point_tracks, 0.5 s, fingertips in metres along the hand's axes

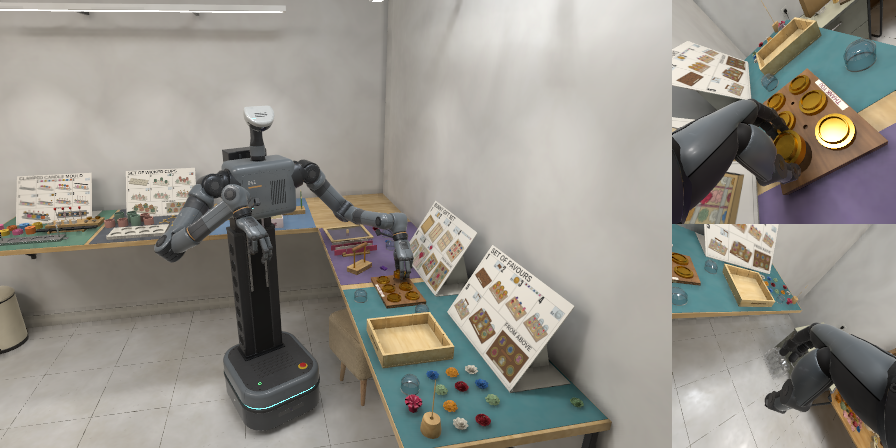R -266 105 1464, 0 94 35, 70 25 -67, 63, tips 17 7 124, 27 86 125, 6 86 125, -13 40 66. L 274 206 1788, 1 93 36, -23 -35 91, 48, tips 17 -15 124, 27 -81 124, 6 -79 125, -14 -43 57. Base. Camera 871, -1 -94 -35
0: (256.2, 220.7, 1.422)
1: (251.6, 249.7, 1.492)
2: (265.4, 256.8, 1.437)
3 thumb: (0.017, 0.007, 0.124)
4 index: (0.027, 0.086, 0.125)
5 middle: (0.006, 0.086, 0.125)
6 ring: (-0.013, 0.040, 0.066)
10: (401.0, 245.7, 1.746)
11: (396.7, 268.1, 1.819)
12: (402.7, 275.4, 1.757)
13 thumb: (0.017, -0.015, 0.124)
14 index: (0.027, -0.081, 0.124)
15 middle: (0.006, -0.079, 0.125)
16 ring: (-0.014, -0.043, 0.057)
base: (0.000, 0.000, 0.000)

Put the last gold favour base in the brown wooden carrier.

0: (256.2, 220.6, 1.423)
1: (251.6, 249.6, 1.492)
2: (265.4, 256.8, 1.437)
4 index: (0.027, 0.087, 0.125)
10: (395.1, 248.5, 1.748)
11: (397.0, 270.3, 1.820)
12: (401.7, 276.0, 1.771)
13 thumb: (0.018, -0.029, 0.122)
14 index: (0.026, -0.074, 0.124)
15 middle: (0.006, -0.073, 0.124)
16 ring: (-0.013, -0.042, 0.058)
